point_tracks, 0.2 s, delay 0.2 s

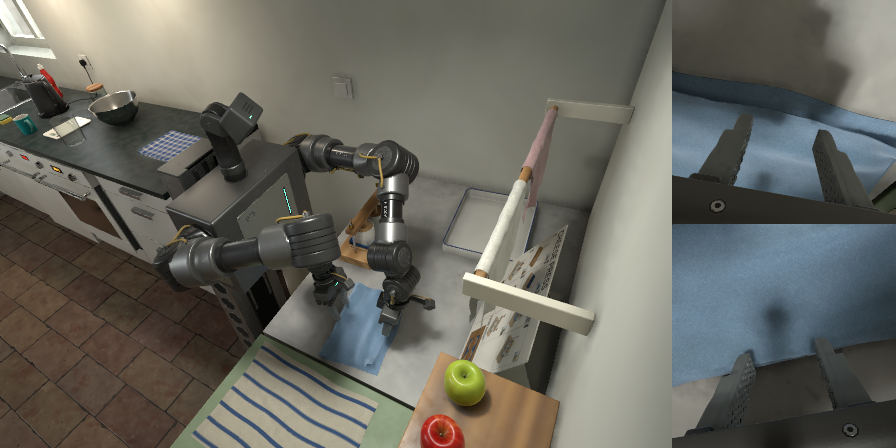R 15 249 1200, 32 78 55, -42 63 -65, 52. L 150 277 1140, -4 67 74, -42 67 -62, 52. Base. Camera 1026, -14 -74 -66
0: (326.6, 278.7, 1.135)
1: (344.9, 298.1, 1.223)
2: (334.8, 316.7, 1.177)
10: (395.0, 299.4, 1.050)
11: (384.2, 332.6, 1.118)
12: (392.8, 311.7, 1.162)
base: (0.000, 0.000, 0.000)

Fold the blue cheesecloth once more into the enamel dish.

0: (329.4, 285.5, 1.150)
1: (347.2, 304.0, 1.239)
2: (337.5, 322.6, 1.192)
10: (394.1, 305.1, 1.070)
11: (383.5, 337.4, 1.137)
12: (392.0, 316.6, 1.182)
